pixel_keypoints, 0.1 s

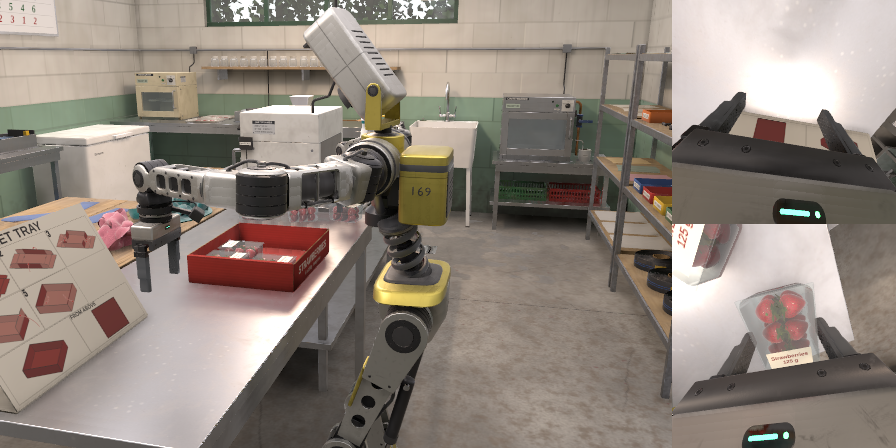R 36 -65 2293, 0 97 26, 48 -23 85, 83. L -359 108 1270, 0 97 26, -26 25 -93, 101. Base. Camera 586, 0 -97 -26

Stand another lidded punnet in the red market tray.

R509425500503477502514469498 B500500500
